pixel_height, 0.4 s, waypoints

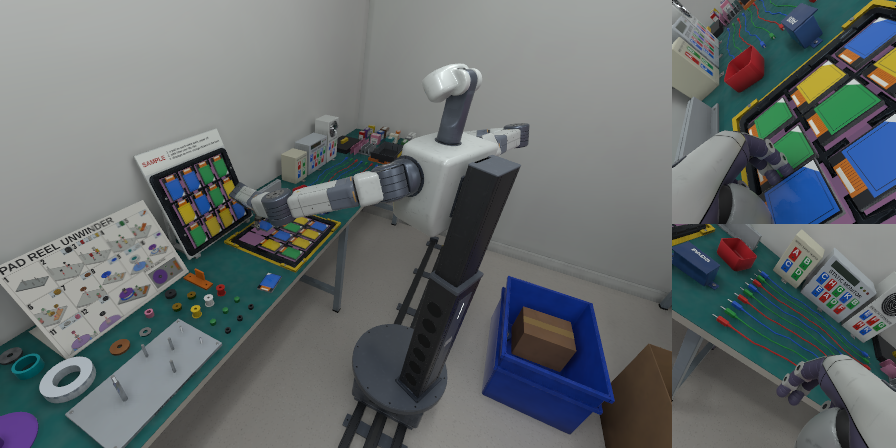R 410 683 1507, 0 100 0, -86 0 51, 64, tips 15 7 125, 24 86 126, 7 86 125, -10 40 66, -21 39 60. L -273 816 1195, -2 100 1, -44 0 -90, 55, tips 15 -11 125, 24 -81 126, 6 -81 125, -10 -41 59, -22 -40 54. Base. Camera 854, 4 55 83, 100 -6 0

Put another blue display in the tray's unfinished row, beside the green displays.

R407174170500500500501t500499500i500500500m500500500r500500498l500500500 L262223035500500501486t500494500i500502500m500503499r500500500l500500500 B500500500
